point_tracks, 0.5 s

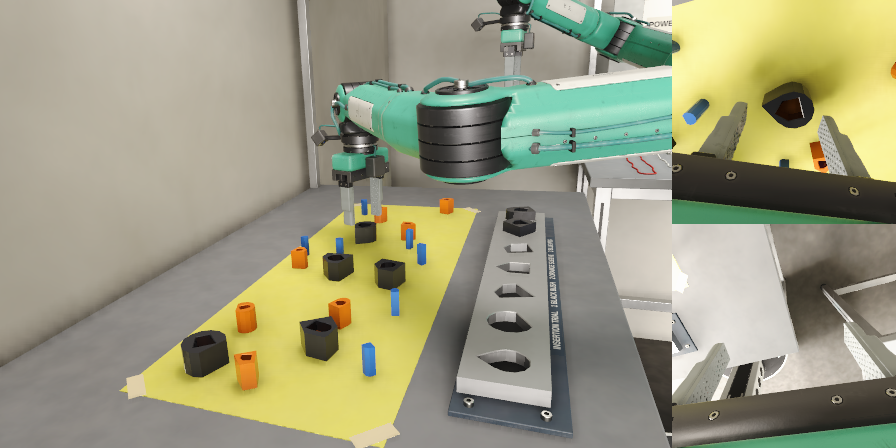R 432 -346 1252, 6 95 29, 43 -29 86, 110. L 52 -20 977, 6 96 29, 69 -25 68, 68. Base. Camera 326, -5 -95 -29
0: (513.5, 29.8, 1.217)
1: (507.5, 83.3, 1.197)
2: (514.6, 80.7, 1.308)
10: (359.5, 150.2, 0.943)
11: (376.8, 207.5, 1.008)
12: (346.6, 218.2, 0.947)
base: (0.000, 0.000, 0.000)

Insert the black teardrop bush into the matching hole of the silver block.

0: (513.2, 30.0, 1.218)
1: (507.3, 83.4, 1.197)
2: (514.4, 80.8, 1.309)
10: (360.0, 160.9, 0.954)
11: (377.1, 216.9, 1.019)
12: (347.4, 228.1, 0.959)
